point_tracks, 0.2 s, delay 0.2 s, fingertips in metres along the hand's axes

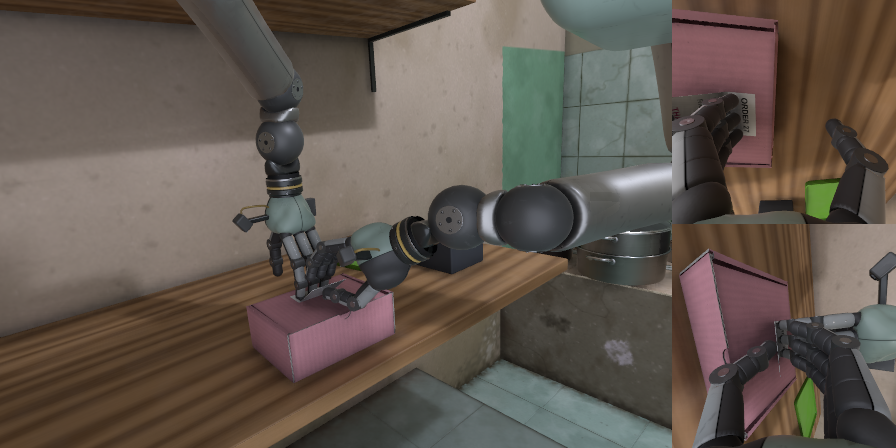R -13 88 618, -69 41 59, -35 -91 22, 15, tips 0 -17 145, 23 15 146, 0 16 147, -23 15 146. L -74 92 705, 7 97 25, -59 -16 79, 101, tips 0 60 145, 23 -58 146, 0 -59 146, -23 -58 146. Base. Camera 332, -9 -97 -22
0: (386.8, 251.5, 0.547)
1: (330.5, 291.2, 0.614)
2: (322.6, 269.6, 0.622)
3 thumb: (0.000, -0.017, 0.145)
4 index: (0.023, 0.015, 0.146)
5 middle: (0.000, 0.016, 0.147)
6 ring: (-0.023, 0.015, 0.146)
10: (285.9, 208.7, 0.674)
11: (276.3, 267.0, 0.752)
12: (311.4, 285.5, 0.657)
13 thumb: (0.000, 0.060, 0.145)
14 index: (0.023, -0.058, 0.146)
15 middle: (0.000, -0.059, 0.146)
16 ring: (-0.023, -0.058, 0.146)
base: (0.000, 0.000, 0.000)

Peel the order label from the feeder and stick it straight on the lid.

0: (386.8, 251.4, 0.546)
1: (330.4, 290.9, 0.614)
2: (322.7, 269.8, 0.621)
4 index: (0.023, 0.016, 0.146)
6 ring: (-0.023, 0.016, 0.146)
10: (286.8, 213.1, 0.675)
11: (276.9, 270.5, 0.753)
12: (312.1, 290.1, 0.658)
13 thumb: (0.000, 0.060, 0.144)
15 middle: (0.000, -0.058, 0.146)
16 ring: (-0.023, -0.058, 0.147)
